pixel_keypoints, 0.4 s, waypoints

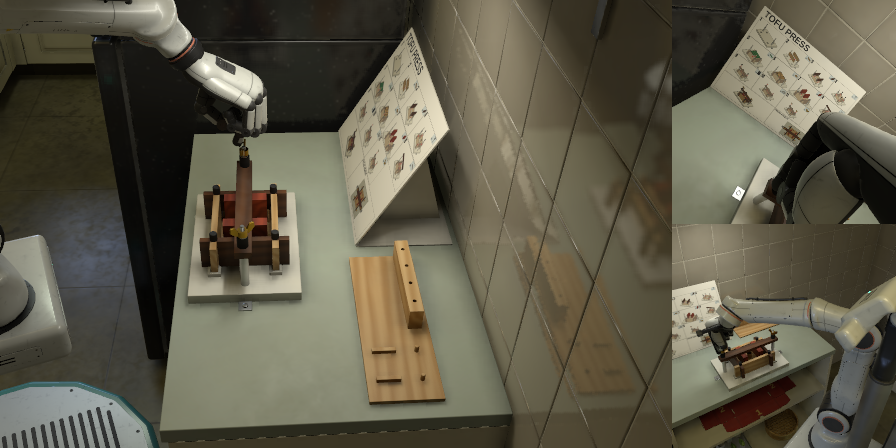R -190 -165 1463, -4 78 62, 100 -2 8, 0, tips 29 63 114, 25 66 176, 9 62 106, -14 57 94, -32 55 85. Base. Camera 950, 3 -78 -62

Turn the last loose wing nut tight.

R414296492410379493421379493t500500500i500496498m500500501r500500500l500500500 B500500500
